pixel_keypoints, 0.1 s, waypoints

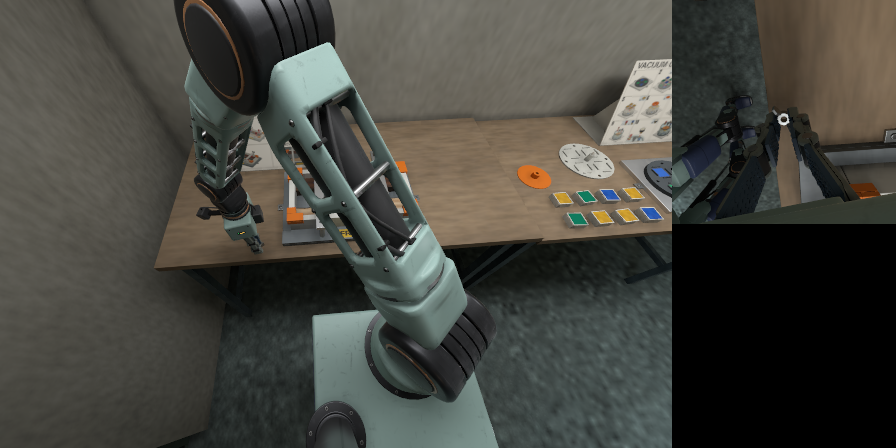R -231 62 740, 0 53 85, -26 -82 51, 14. Base. Head -5 58. Camera 1552, 0 -53 -85

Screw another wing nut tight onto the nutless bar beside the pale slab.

R429507418442544436437538422 B500500500 E504499
